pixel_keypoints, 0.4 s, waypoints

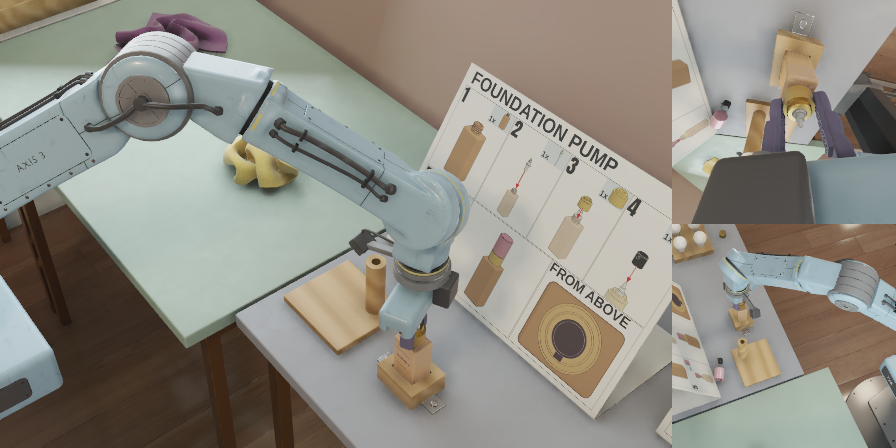R 104 123 1171, 2 73 69, -46 62 -64, 28. Camera 1001, -1 -73 -68

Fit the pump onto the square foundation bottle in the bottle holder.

R591554497594650485579655509
